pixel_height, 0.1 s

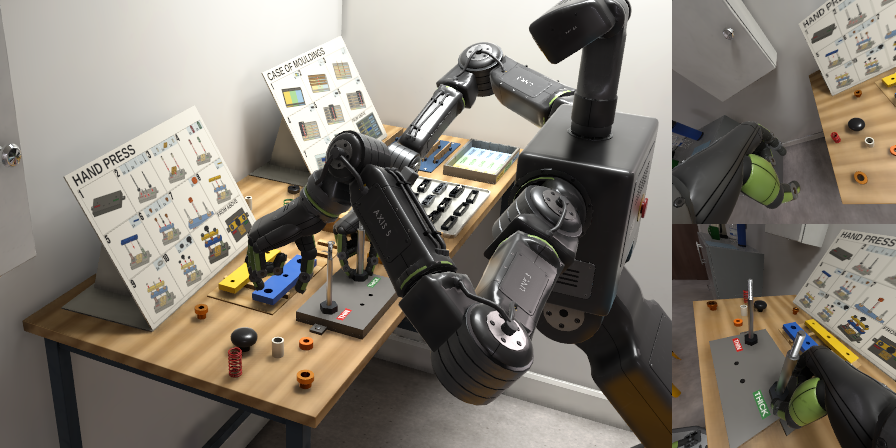R 61 791 1449, 11 91 -40, -97 0 -26, 12, tips 15 28 124, 16 65 126, 7 45 62, -10 43 56, -22 42 50. L -65 598 1054, 0 100 1, 99 0 -10, 26, tips 15 -18 124, 15 -75 125, 6 -43 74, -10 -40 66, -22 -39 60. Base. Camera 828, 1 43 90, 100 -2 0

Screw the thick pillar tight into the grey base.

R359269036500527500488t503520493i503476491m500500500r500500501l500500500 L279281231500500500499t500501500i500500500m500500500r500500500l500500500 B500500500
